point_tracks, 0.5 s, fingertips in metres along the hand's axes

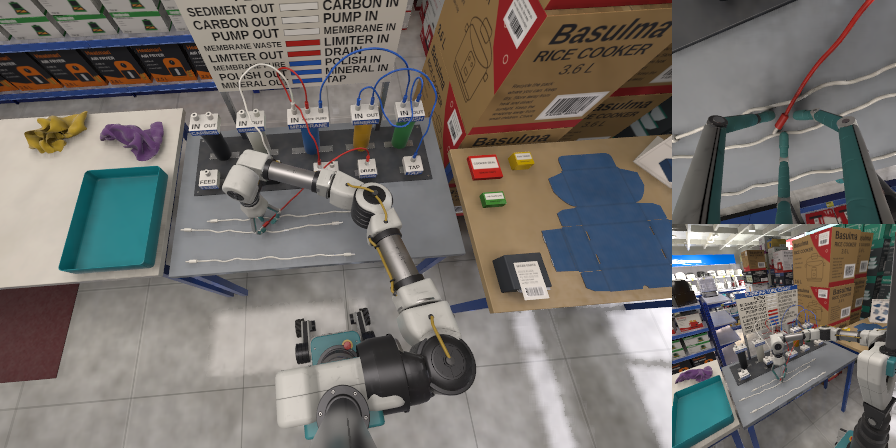R -257 -2 1029, 1 36 93, 71 65 -26, 32, tips 0 -22 200, 20 11 200, -19 11 199. Base. Camera 1739, 0 -36 -93
0: (256.5, 209.2, 0.917)
1: (260.6, 217.9, 1.036)
2: (269.8, 227.1, 1.023)
3 thumb: (0.000, -0.022, 0.200)
4 index: (0.020, 0.011, 0.200)
5 middle: (-0.019, 0.011, 0.199)
base: (0.000, 0.000, 0.000)

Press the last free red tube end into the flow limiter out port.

0: (257.4, 210.6, 0.925)
1: (261.5, 219.1, 1.044)
2: (270.6, 228.2, 1.031)
4 index: (0.019, 0.011, 0.200)
5 middle: (-0.019, 0.011, 0.200)
